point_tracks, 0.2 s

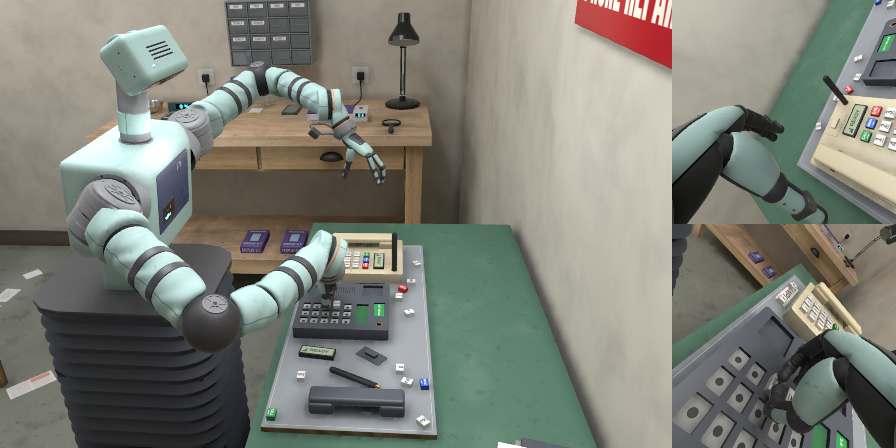R -19 173 1287, 1 90 43, 12 -43 89, 0, tips 15 28 91, 16 46 92, 6 37 62. L 66 -116 1492, 4 90 43, -86 -19 47, 81, tips 13 10 103, 18 -89 104, 3 -90 105. Base. Camera 756, -3 -90 -43
0: (325.3, 253.7, 1.235)
1: (325.9, 304.5, 1.278)
2: (327.1, 299.4, 1.296)
3: (0.015, 0.028, 0.091)
4: (0.016, 0.046, 0.092)
5: (0.006, 0.037, 0.062)
10: (360.1, 131.3, 1.440)
11: (343.8, 174.2, 1.515)
12: (378.8, 180.2, 1.468)
13: (0.013, 0.010, 0.103)
14: (0.018, -0.089, 0.104)
15: (0.003, -0.090, 0.105)
base: (0.000, 0.000, 0.000)

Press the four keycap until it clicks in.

0: (325.3, 257.0, 1.239)
1: (325.9, 307.5, 1.281)
2: (327.1, 302.4, 1.299)
3: (0.015, 0.032, 0.091)
4: (0.016, 0.042, 0.092)
5: (0.006, 0.037, 0.061)
10: (360.1, 131.3, 1.440)
11: (343.7, 174.2, 1.515)
12: (378.8, 180.2, 1.468)
